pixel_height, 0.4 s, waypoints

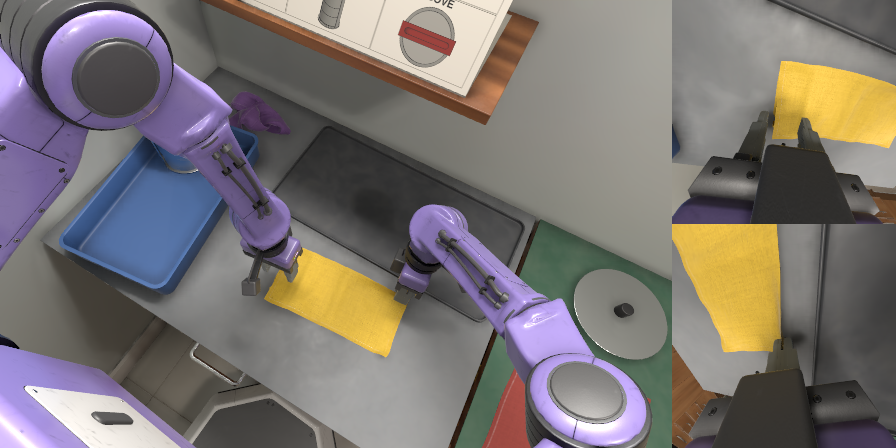R 166 773 230, -12 96 -25, 40 27 87, 2. L -81 739 272, 6 100 -3, 91 -7 -41, 44. Base. Camera 798, 4 89 45, 100 -4 0

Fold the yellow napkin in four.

R402294025500500500498 L281269040500499500500 B500500500
